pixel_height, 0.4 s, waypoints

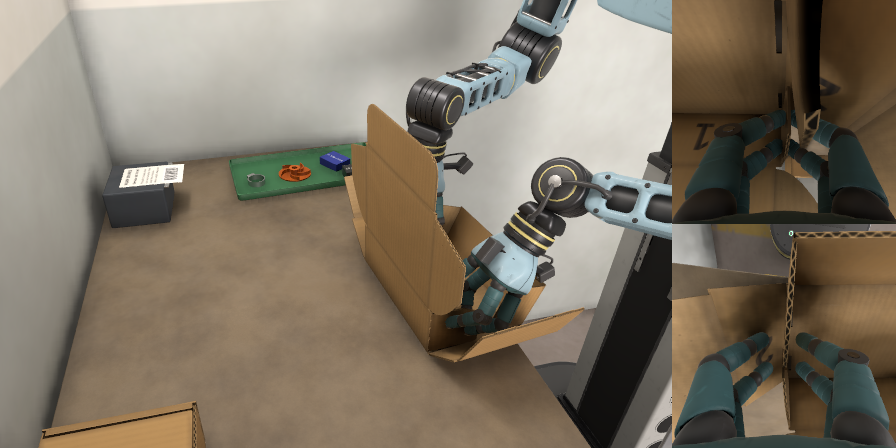R 126 507 756, -10 99 -3, 34 0 -94, 27, tips 19 -23 131, 19 20 130, -19 21 130, -19 -21 130. L 163 504 522, -54 82 -20, 35 0 -94, 0, tips 18 9 128, 19 -4 127, -19 -7 128, -19 6 128. Base. Camera 554, 0 55 83, 100 1 0

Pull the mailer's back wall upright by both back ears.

R411227047500500500488t500508500i500494500m500494500r500506500 L458320049500500501500t500485493i500522486m500529479r500471478 B500500500
